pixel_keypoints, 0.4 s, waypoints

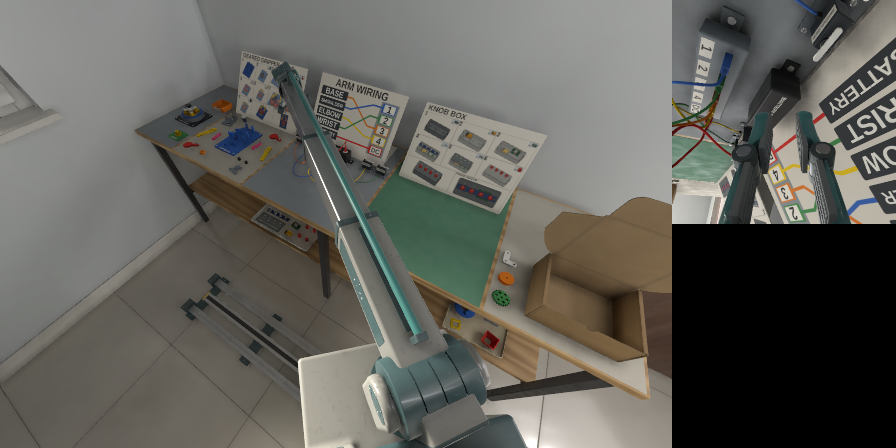R -96 -423 1109, 43 57 70, 5 -78 62, 20. Base. Camera 1561, 0 -61 -79

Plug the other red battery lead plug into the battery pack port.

R459309491473350491474344492 B500500500
